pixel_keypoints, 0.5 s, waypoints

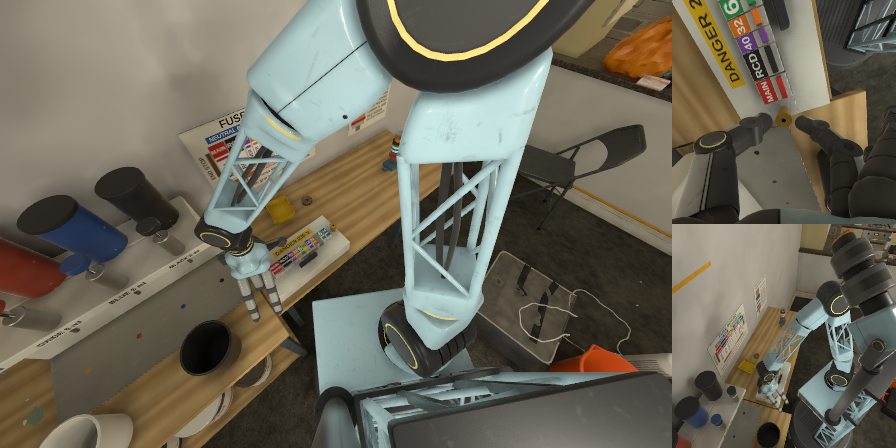R -224 149 679, 0 55 84, 32 79 -52, 30, tips 0 -28 175, 30 124 157, 0 25 178, -30 124 157. Camera 757, 0 -55 -83

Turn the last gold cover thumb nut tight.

R414546508425562503427581510t500507500i500500500m500498500r500500500
